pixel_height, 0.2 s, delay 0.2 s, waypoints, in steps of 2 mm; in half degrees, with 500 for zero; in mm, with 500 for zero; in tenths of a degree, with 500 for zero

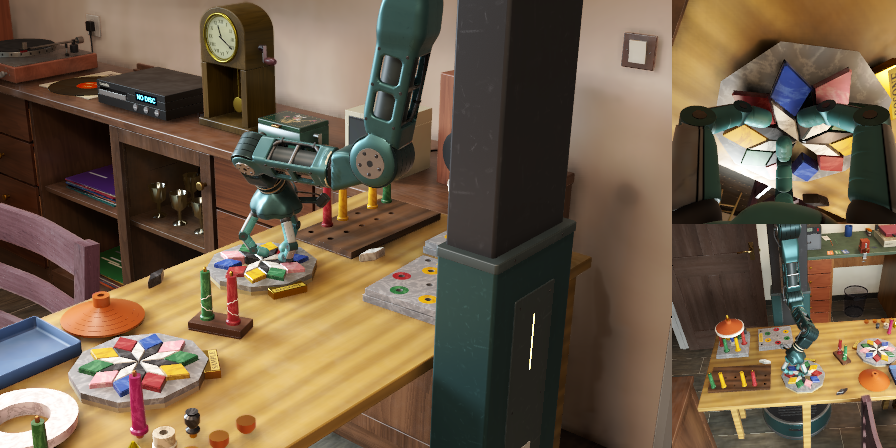R -116 751 1726, 0 100 0, -51 0 -86, 31, tips 0 -23 136, 21 12 136, -20 12 136. Base. Camera 1615, 0 37 93, 100 0 0

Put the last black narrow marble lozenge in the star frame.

R266248442500491500510t500495501i504502501m496502501 B500500500
